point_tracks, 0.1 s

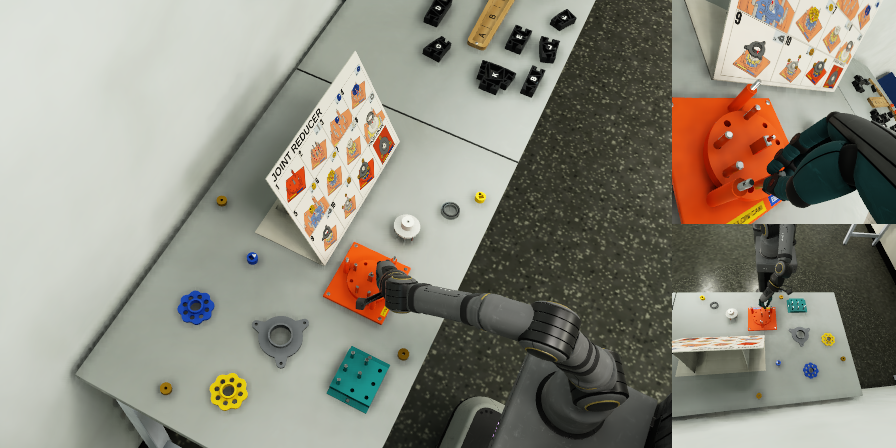R 103 141 1698, -4 50 86, -5 -86 50, 1, tips 13 33 104, 18 47 105, 3 46 105. Base. Camera 1598, 4 -50 -86
0: (386.3, 261.3, 1.594)
1: (381.3, 290.1, 1.692)
2: (380.6, 281.5, 1.703)
3: (0.013, 0.033, 0.104)
4: (0.018, 0.047, 0.105)
5: (0.003, 0.046, 0.105)
base: (0.000, 0.000, 0.000)

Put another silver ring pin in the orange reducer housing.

0: (386.1, 262.3, 1.597)
1: (381.1, 290.7, 1.695)
2: (380.4, 282.7, 1.705)
3: (0.013, 0.035, 0.104)
4: (0.017, 0.045, 0.105)
5: (0.004, 0.045, 0.105)
